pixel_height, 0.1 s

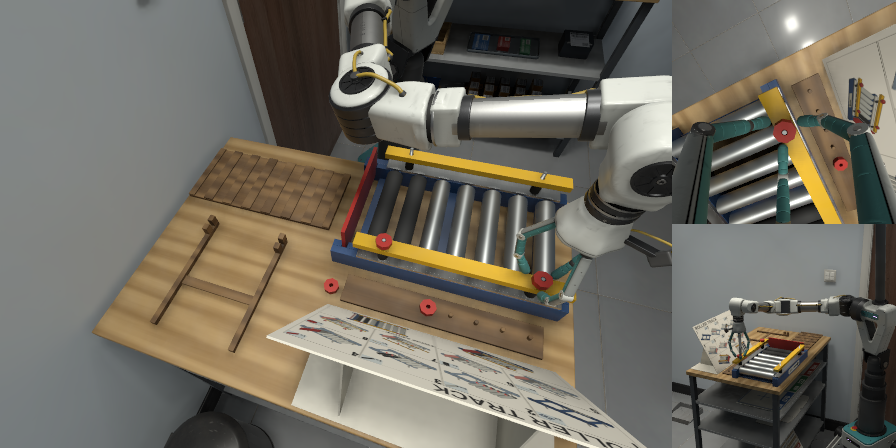R 309 571 263, 0 100 0, -96 0 -28, 41, tips 0 -28 199, 24 13 200, -23 12 200. Base. Camera 683, -6 82 57, 100 7 0

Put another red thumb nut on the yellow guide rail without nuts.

R543275124500497500501t500500500i500500500m499502500 B500500500
